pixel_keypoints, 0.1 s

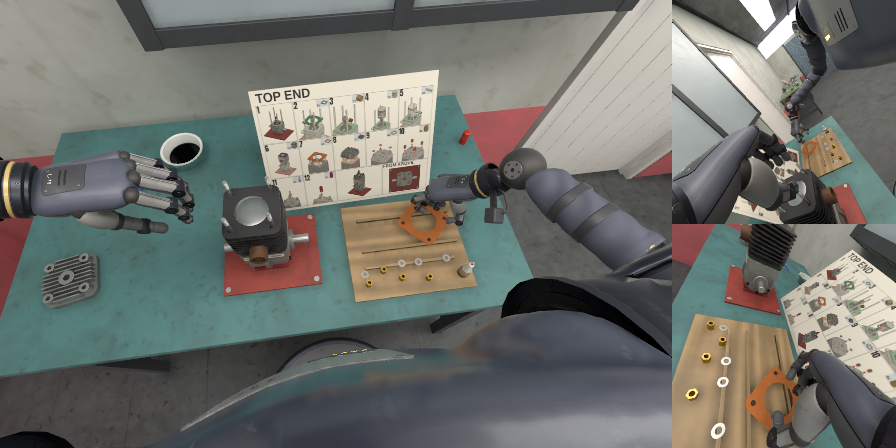R 229 -15 741, 1 55 83, -90 -36 25, 30, tips 16 15 110, 16 75 108, 7 44 74, -10 40 66, -22 39 60. L -222 -5 427, 40 31 86, -88 41 26, 30, tips 15 -25 125, 21 -69 125, 4 -70 126, -12 -70 122, -28 -72 109. Base. Head -16 63. Camera 732, 0 -45 -89

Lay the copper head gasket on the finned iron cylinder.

R618448552610503542595491542t501509497i500494499m500500500r500500500l500500500 L236437500323503499348482502t500500500i500500501m500500500l500500500 B500500500 E500500
